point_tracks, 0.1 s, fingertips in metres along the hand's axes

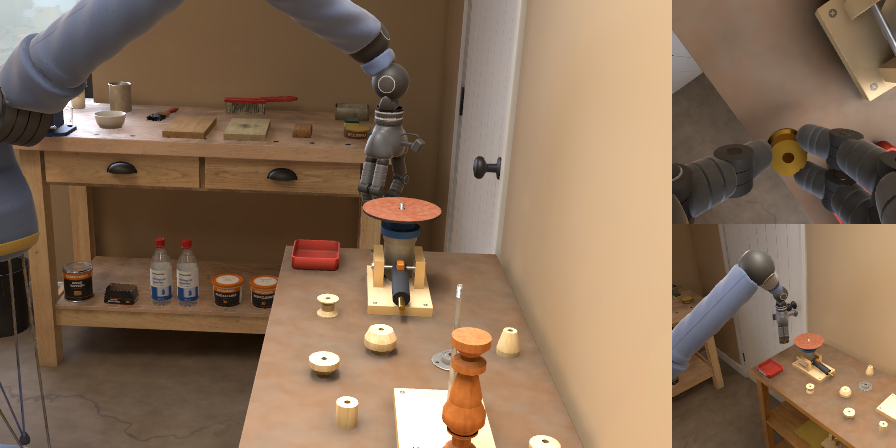R 105 -42 1756, -3 95 32, -62 24 -75, 15, tips 0 -19 175, 15 18 178, -15 19 178. Base. Camera 1504, 4 -95 -32
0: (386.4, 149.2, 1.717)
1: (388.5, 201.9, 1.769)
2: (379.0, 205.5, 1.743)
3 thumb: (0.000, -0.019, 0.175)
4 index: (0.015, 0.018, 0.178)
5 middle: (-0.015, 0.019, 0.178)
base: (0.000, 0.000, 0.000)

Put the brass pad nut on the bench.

0: (385.3, 169.7, 1.730)
1: (385.4, 222.2, 1.777)
2: (379.9, 224.4, 1.761)
3 thumb: (0.000, -0.001, 0.168)
4 index: (0.015, 0.003, 0.172)
5 middle: (-0.015, 0.004, 0.172)
